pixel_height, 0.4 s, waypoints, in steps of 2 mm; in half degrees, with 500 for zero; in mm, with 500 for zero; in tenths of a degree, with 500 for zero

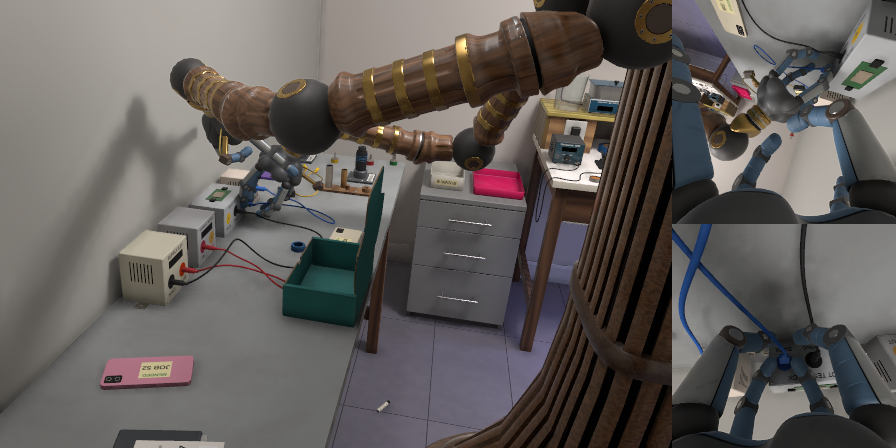R -178 621 1458, -49 87 3, -74 -40 -55, 39, tips 0 -27 179, 31 0 179, -3 32 180, -32 3 180. L -171 430 1368, 36 66 65, -59 71 -39, 19, tips 0 20 163, 146 0 158, 0 -19 163, -146 0 157. Base. Camera 1465, 2 42 91, 100 -5 0

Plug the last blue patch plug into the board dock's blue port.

R259204422505499485496t500500500i496499501m503495499r505497499 L254145518500500500501t500500500i500500500m500500500r500500500 B500500500
